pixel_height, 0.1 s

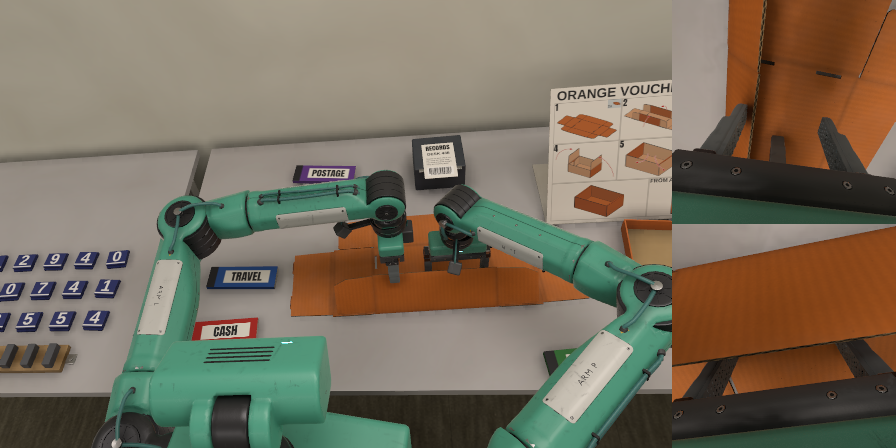R 116 1056 726, 0 100 1, -100 0 0, 103. L -16 989 720, 1 100 3, -1 -3 100, 76. Base. Camera 1070, -10 76 64, 99 14 0

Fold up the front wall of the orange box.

R455275000499499501501 L392259065501500501494 B500500500
